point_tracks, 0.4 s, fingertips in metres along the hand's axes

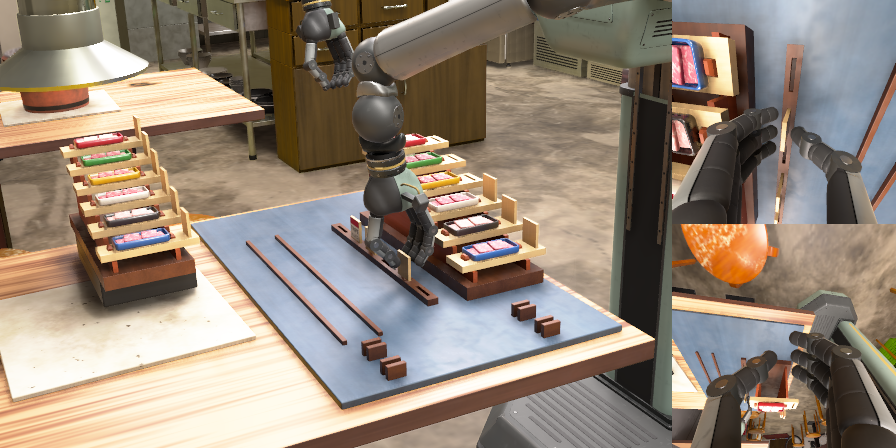R -8 -299 1879, 20 97 14, 80 -24 54, 15, tips 0 -17 145, 23 15 146, 0 15 146, -23 15 147. L 107 49 1431, 19 89 41, -90 33 -29, 15, tips 0 17 145, 23 -16 147, 0 -15 147, -23 -16 147. Base. Camera 616, -5 -93 -35
0: (319.4, 22.1, 1.862)
1: (324.4, 81.1, 1.870)
2: (337.8, 78.4, 1.889)
3 thumb: (0.000, -0.017, 0.145)
4 index: (0.023, 0.015, 0.146)
5 middle: (0.000, 0.015, 0.146)
6 ring: (-0.023, 0.015, 0.147)
10: (389.7, 185.1, 1.382)
11: (392.8, 257.5, 1.426)
12: (411.9, 250.2, 1.436)
13 thumb: (0.000, 0.017, 0.145)
14 index: (0.023, -0.016, 0.147)
15 middle: (0.000, -0.015, 0.147)
16 ring: (-0.023, -0.016, 0.147)
base: (0.000, 0.000, 0.000)

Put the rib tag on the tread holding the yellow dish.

0: (319.5, 22.1, 1.862)
1: (324.4, 81.0, 1.870)
2: (338.0, 78.4, 1.889)
5 middle: (0.000, 0.016, 0.146)
10: (389.6, 185.3, 1.382)
11: (396.7, 256.2, 1.428)
12: (407.8, 251.9, 1.434)
13 thumb: (0.000, 0.010, 0.145)
15 middle: (0.000, -0.006, 0.146)
